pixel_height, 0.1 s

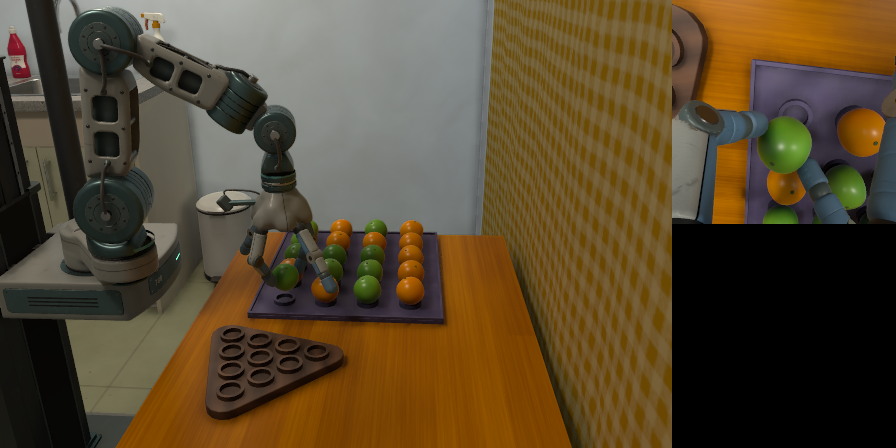R -107 505 1035, 0 100 0, 71 0 71, 43, tips 0 -32 157, 117 0 144, 0 30 157, -117 0 144. Base. Camera 580, -1 37 93, 100 3 0

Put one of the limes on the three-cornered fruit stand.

R290271093500500500485t500505499i493500505m500491497r507500505 B500500500
